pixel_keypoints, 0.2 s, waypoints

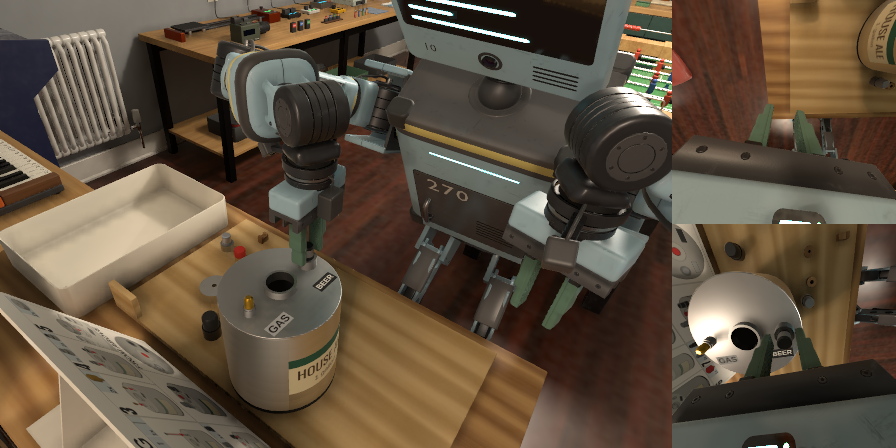R -42 36 621, -6 80 60, 53 -48 69, 32. L 229 93 486, -5 80 60, -63 -49 60, 30. Base. Camera 1432, 5 -79 -61

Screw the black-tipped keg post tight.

R473429499469553494473519503 L739496500 B500500500
